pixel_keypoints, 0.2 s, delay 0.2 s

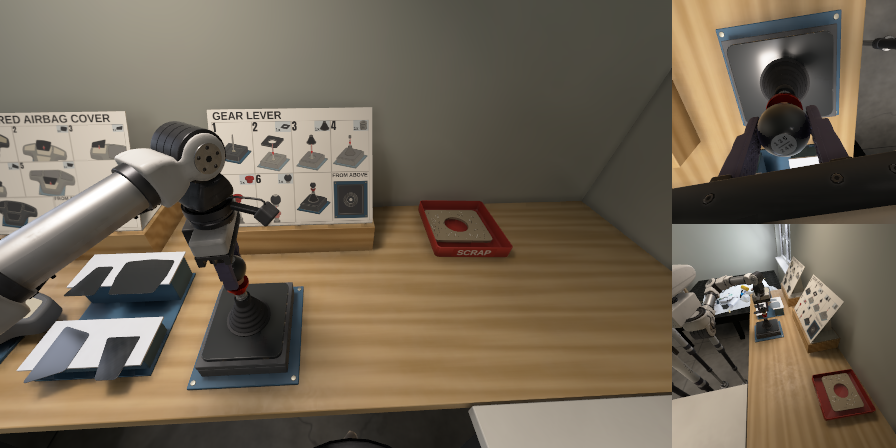R -181 83 488, 0 77 64, 14 63 -76, 45. Base. Camera 576, 0 -77 -63

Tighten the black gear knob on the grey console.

R377488503409554484382581520 B500500500
